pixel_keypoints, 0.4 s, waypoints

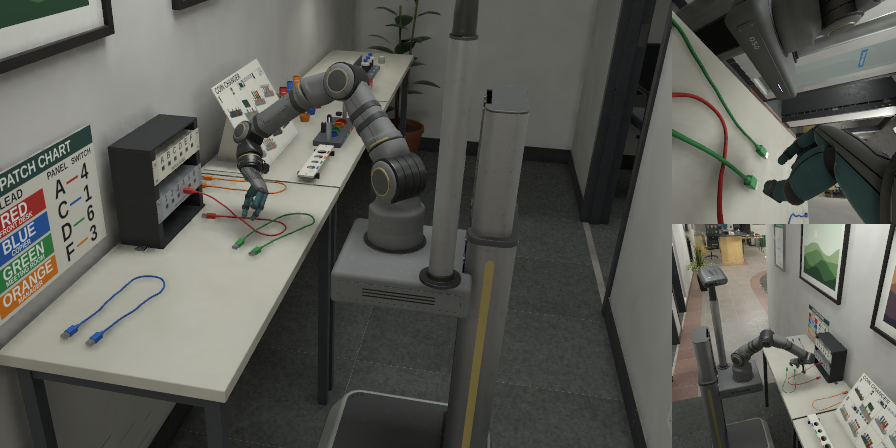R -216 -24 1692, -34 94 2, 61 24 -76, 14, tips 13 21 105, 13 59 105, 6 37 62. Base. Camera 797, 2 -90 -44

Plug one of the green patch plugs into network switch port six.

R429425516406488500420492505t500500500i500501501m500500500 B500500500
